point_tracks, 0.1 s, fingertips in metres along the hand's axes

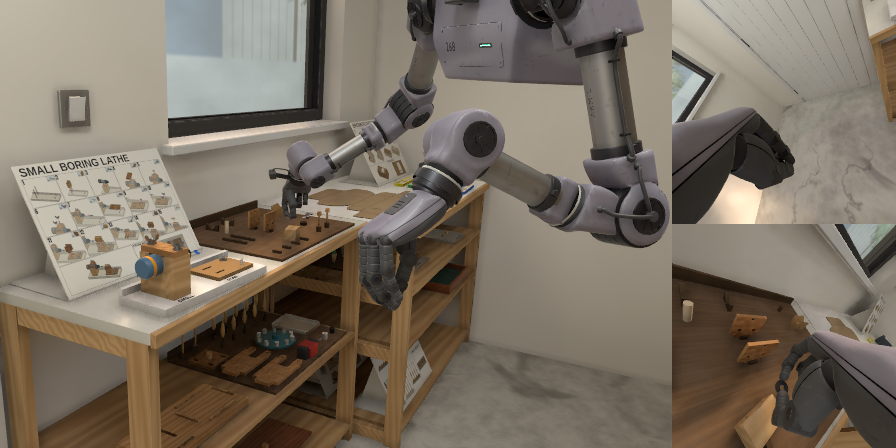R -135 -17 1784, -4 97 25, -22 -26 94, 6, tips 15 30 109, 22 59 110, 5 45 64, -12 42 58, -28 39 52. L 68 93 776, 4 99 11, 97 -6 25, 0, tips 14 -41 124, 21 -51 125, 5 -50 125, -11 -51 122, -29 -52 109. Base. Camera 493, 4 -97 -25
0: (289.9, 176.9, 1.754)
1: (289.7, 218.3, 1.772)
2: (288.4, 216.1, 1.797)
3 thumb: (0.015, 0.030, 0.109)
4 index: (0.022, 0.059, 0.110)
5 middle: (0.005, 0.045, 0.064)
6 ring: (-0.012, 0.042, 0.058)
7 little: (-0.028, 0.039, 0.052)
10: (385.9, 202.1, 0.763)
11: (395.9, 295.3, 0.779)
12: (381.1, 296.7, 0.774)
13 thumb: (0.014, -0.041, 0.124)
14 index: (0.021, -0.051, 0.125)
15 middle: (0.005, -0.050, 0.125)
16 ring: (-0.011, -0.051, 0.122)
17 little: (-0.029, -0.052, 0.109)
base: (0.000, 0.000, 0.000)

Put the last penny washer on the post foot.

0: (283.8, 179.7, 1.705)
1: (283.8, 222.1, 1.725)
2: (282.2, 220.4, 1.743)
3 thumb: (0.016, 0.035, 0.107)
4 index: (0.022, 0.054, 0.108)
6 ring: (-0.011, 0.041, 0.058)
7 little: (-0.027, 0.040, 0.052)
10: (386.0, 202.1, 0.763)
11: (396.1, 295.2, 0.779)
12: (381.0, 296.7, 0.774)
13 thumb: (0.014, -0.043, 0.122)
14 index: (0.021, -0.050, 0.124)
15 middle: (0.005, -0.049, 0.125)
